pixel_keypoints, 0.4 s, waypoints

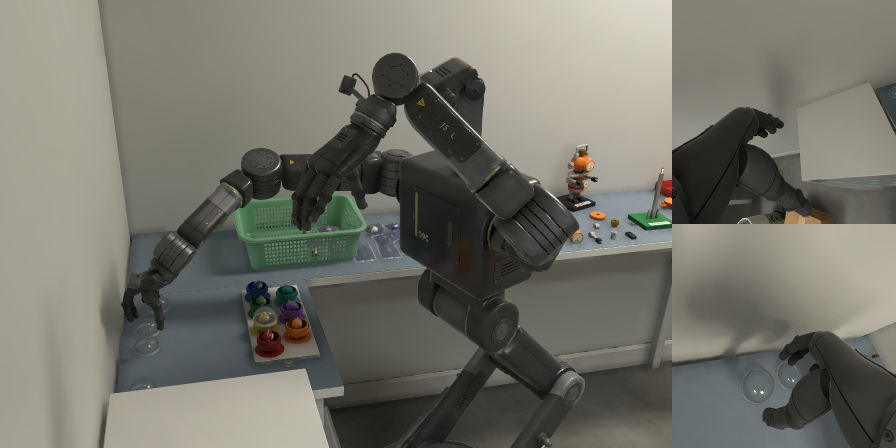R -437 221 1592, 2 91 42, -86 -20 48, 68, tips 15 5 124, 24 88 125, 6 88 125, -10 40 66, -21 40 59. L -8 -21 1081, 0 91 42, 84 -23 49, 96, tips 15 12 123, 21 -106 124, 4 -106 125, -13 -107 122, -28 -104 102. Base. Camera 952, 0 -91 -42

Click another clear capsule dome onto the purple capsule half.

R303588506324664504295647507t500500500i500500500m500500500r500500500l500500500 L494369500 B500500500
